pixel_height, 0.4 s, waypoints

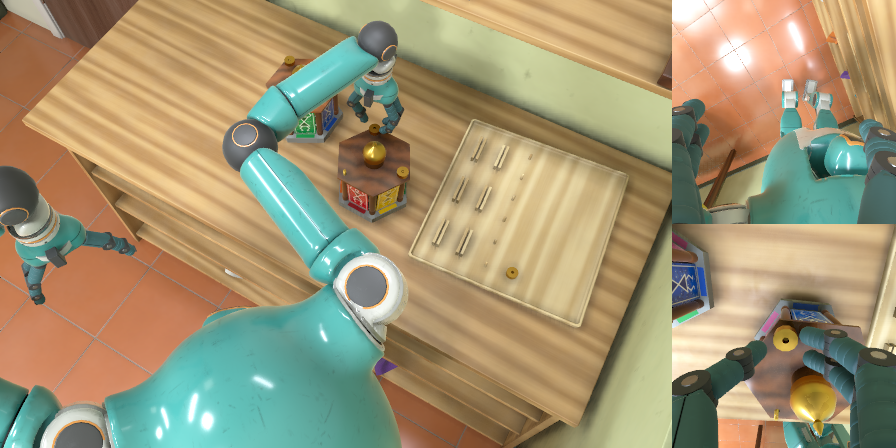R 46 1089 794, 0 100 0, 91 0 -41, 29, tips 0 -23 146, 12 21 146, -12 24 147. L -421 881 372, 0 100 0, 88 0 47, 126, tips 0 75 145, 12 -74 147, -12 -74 147. Base. Camera 1257, -3 89 45, 100 3 0

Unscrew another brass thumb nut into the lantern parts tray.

R374119168500606500499t500500500i500500500m500498500 L081269376
